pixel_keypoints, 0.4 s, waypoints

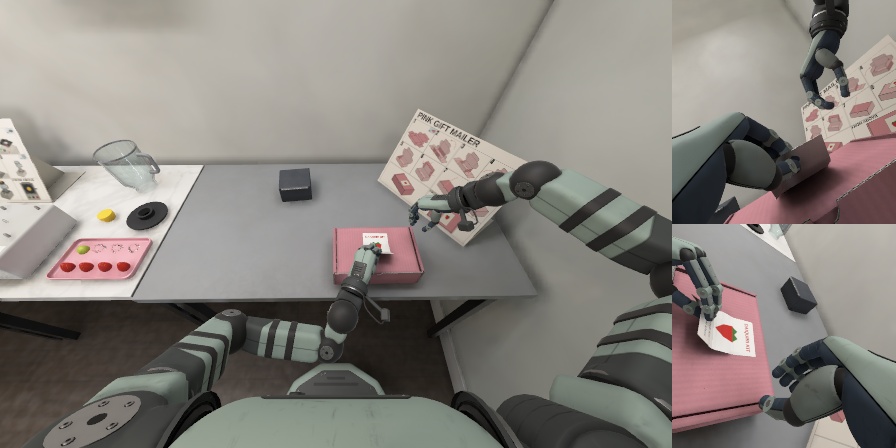R 232 3 623, -9 68 73, -73 -54 42, 22, tips 12 22 104, 18 56 105, 4 56 105, -10 57 102. L 116 81 623, 50 -20 84, -3 97 25, 0, tips 12 -36 103, 17 -44 105, 4 -43 105, -10 -37 100. Base. Head 0 52. Camera 1452, 0 -61 -79

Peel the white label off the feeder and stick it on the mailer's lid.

R566460549557512545548503539t500500500i500500500m500499499r500501500 L523569508540550507541540507t498480490i500516492m499506497r500499500 B500500500
